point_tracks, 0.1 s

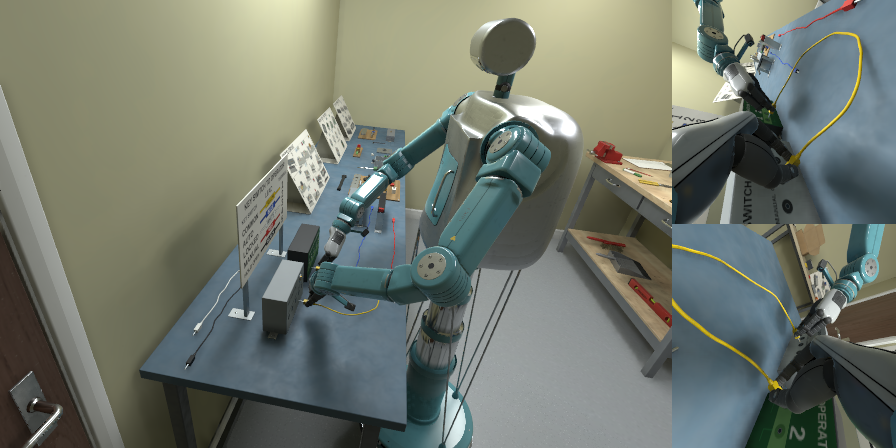R -49 145 1220, -50 75 44, -18 40 -90, 1, tips 14 34 124, 17 56 126, 6 45 64. L -78 224 1070, -47 71 52, -13 53 -84, 1, tips 14 -35 124, 16 -57 125, 7 -44 65. Base. Camera 770, 8 -88 -48
0: (338.5, 240.2, 1.168)
1: (321.2, 264.7, 1.230)
2: (319.8, 267.9, 1.210)
3: (0.014, 0.034, 0.124)
4: (0.017, 0.056, 0.126)
5: (0.006, 0.045, 0.064)
10: (327.2, 273.0, 1.007)
11: (307.9, 301.7, 1.061)
12: (309.3, 296.8, 1.078)
13: (0.014, -0.035, 0.124)
14: (0.016, -0.057, 0.125)
15: (0.007, -0.044, 0.065)
base: (0.000, 0.000, 0.000)

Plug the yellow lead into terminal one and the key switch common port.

0: (337.1, 239.8, 1.167)
1: (319.8, 264.4, 1.229)
2: (318.5, 267.4, 1.211)
3: (0.016, 0.040, 0.123)
4: (0.017, 0.050, 0.124)
10: (325.1, 272.5, 1.008)
11: (306.2, 301.4, 1.062)
12: (307.4, 296.7, 1.078)
13: (0.015, -0.040, 0.123)
14: (0.017, -0.053, 0.124)
